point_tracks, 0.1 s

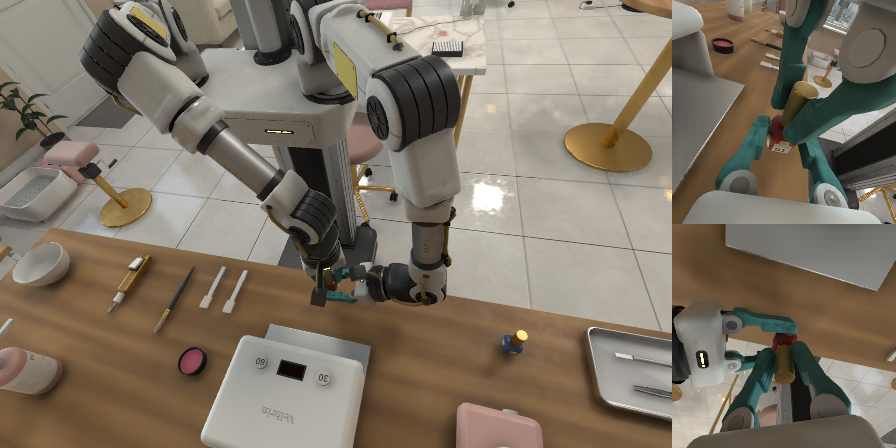R -15 106 619, 12 60 79, -96 28 -7, 16. L -6 127 646, -87 13 48, 20 -79 57, 29. Camera 1408, -12 -60 -79
0: (317.5, 243.3, 0.524)
1: (336.3, 273.9, 0.620)
2: (318.7, 279.3, 0.618)
10: (387.4, 282.1, 0.589)
11: (334.6, 273.9, 0.661)
12: (329.9, 295.3, 0.632)

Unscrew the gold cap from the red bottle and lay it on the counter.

0: (318.0, 242.0, 0.523)
1: (331.7, 272.4, 0.621)
2: (324.0, 278.8, 0.614)
10: (387.1, 282.6, 0.589)
11: (332.9, 280.4, 0.652)
12: (331.0, 289.2, 0.641)
